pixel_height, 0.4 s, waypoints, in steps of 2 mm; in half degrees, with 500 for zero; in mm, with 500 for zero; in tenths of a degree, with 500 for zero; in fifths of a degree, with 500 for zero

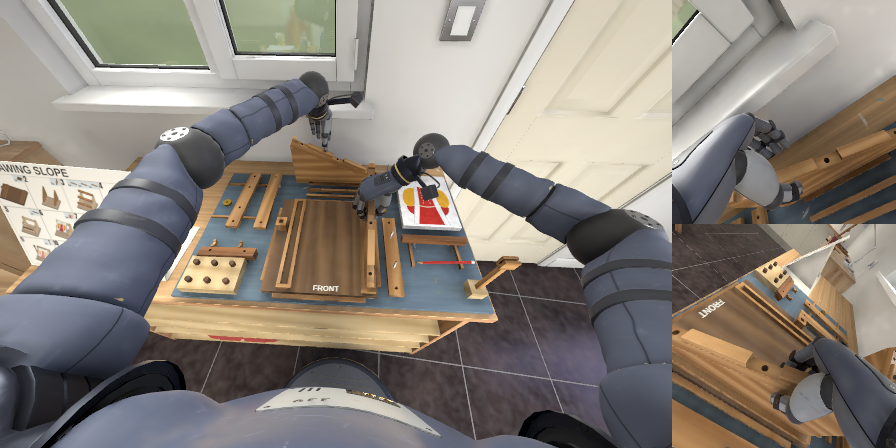R 93 473 398, -3 100 -2, -100 -3 1, 13, tips 15 33 124, 21 60 125, 4 60 125, -12 60 121, -27 61 109. L -32 410 659, 0 100 0, -5 0 -100, 46, tips 15 -16 124, 21 -77 125, 4 -77 125, -12 -77 122, -28 -80 109. Base. Head 6 52. Camera 1377, 0 79 61, 100 0 0

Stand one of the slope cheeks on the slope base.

R369215450500500500488t499514495i499491497m500497498r500498499l500500500 L325142482500500500495t500495500i500504500m500504500r500504500l500504500 B500500500
